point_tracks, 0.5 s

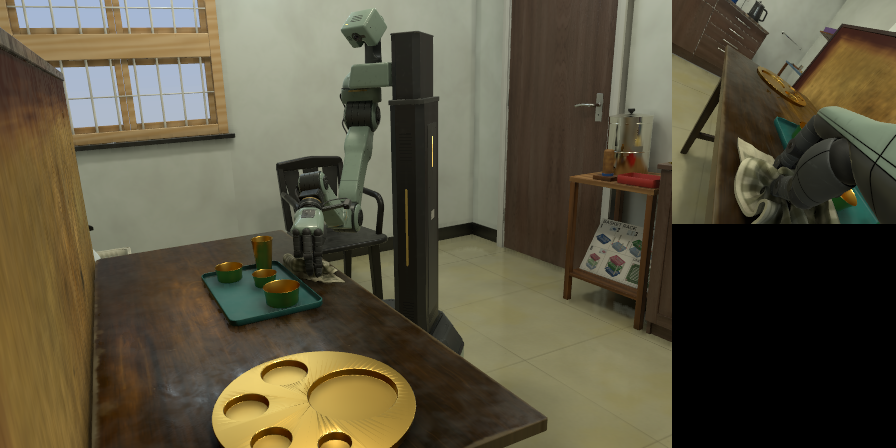R -54 114 1310, 2 100 -5, -10 -5 -99, 0, tips 19 45 149, 30 60 150, 8 61 149, -14 52 68. Base. Camera 1185, -5 -97 -25
0: (313.0, 220.7, 1.316)
1: (314.3, 267.9, 1.320)
2: (313.2, 268.2, 1.300)
3: (0.019, 0.045, 0.149)
4: (0.030, 0.060, 0.150)
5: (0.008, 0.061, 0.149)
6: (-0.014, 0.052, 0.068)
base: (0.000, 0.000, 0.000)

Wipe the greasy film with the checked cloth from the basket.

0: (329.8, 231.2, 1.225)
1: (331.2, 281.8, 1.229)
2: (330.2, 282.4, 1.209)
3: (0.024, 0.083, 0.132)
4: (0.025, 0.041, 0.142)
5: (0.006, 0.045, 0.140)
